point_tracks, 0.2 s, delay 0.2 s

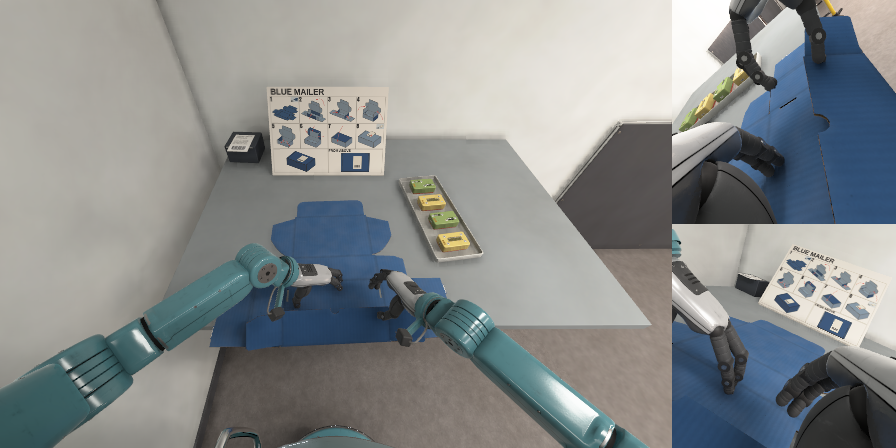R 97 177 630, -42 52 75, -13 -85 51, 52, tips 14 16 124, 21 83 125, 4 83 125. L -45 178 685, 1 65 76, -90 34 -28, 96, tips 16 9 122, 22 -105 124, 5 -106 125. Base. Head 0 48. Camera 644, 0 -67 -74
0: (409.2, 280.9, 0.541)
1: (380.2, 315.3, 0.612)
2: (373.8, 284.4, 0.649)
3: (0.014, 0.016, 0.124)
4: (0.021, 0.083, 0.125)
5: (0.004, 0.083, 0.125)
10: (313.7, 269.2, 0.594)
11: (295.5, 303.5, 0.669)
12: (337.7, 284.4, 0.701)
13: (0.016, 0.009, 0.122)
14: (0.022, -0.105, 0.124)
15: (0.005, -0.106, 0.125)
base: (0.000, 0.000, 0.000)
head: (0.002, 0.841)

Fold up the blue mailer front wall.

0: (427.8, 303.1, 0.498)
1: (393.4, 339.2, 0.564)
2: (387.7, 305.8, 0.605)
3: (0.010, 0.017, 0.125)
5: (0.004, 0.082, 0.125)
10: (314.4, 273.9, 0.605)
11: (294.7, 308.0, 0.676)
12: (336.6, 290.3, 0.711)
13: (0.015, 0.008, 0.123)
14: (0.021, -0.106, 0.124)
15: (0.007, -0.106, 0.126)
